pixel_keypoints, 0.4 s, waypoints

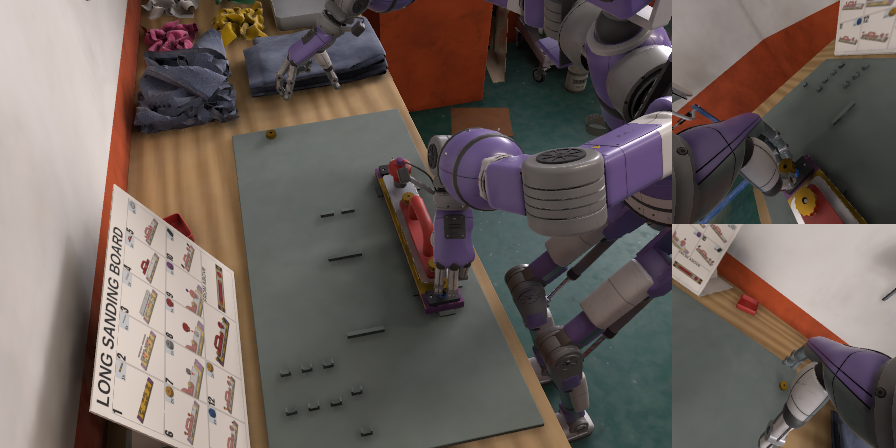R -58 -299 1395, 7 72 70, -98 18 -9, 96, tips 15 -12 123, 24 102 126, 6 106 125, -10 40 66. L 187 100 1095, 7 72 69, 3 -69 72, 17, tips 15 -30 124, 24 -61 125, 5 -62 125, -11 -43 55. Base. Camera 915, -7 -71 -70

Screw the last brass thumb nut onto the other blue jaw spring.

R445228518471294518432307515t500517501i500489499m500485500r500500500 L609512500605578495606592505t502485495i499507498m500508497r500500500 B500500500
